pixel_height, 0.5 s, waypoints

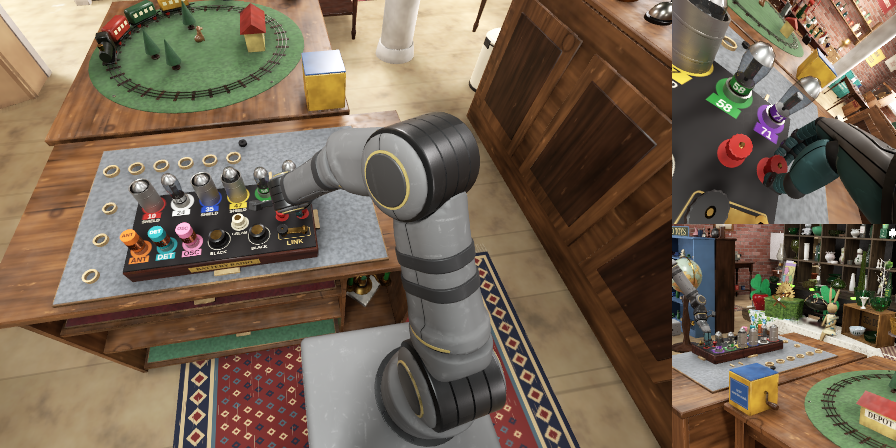R -83 640 476, 0 100 0, 13 0 99, 20, tips 13 22 104, 17 55 105, 4 54 105. Base. Head -9 56. Camera 724, 0 83 56, 100 0 0

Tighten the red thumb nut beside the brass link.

R301207084500639499485t501511497i500495499m500498499 B500500500
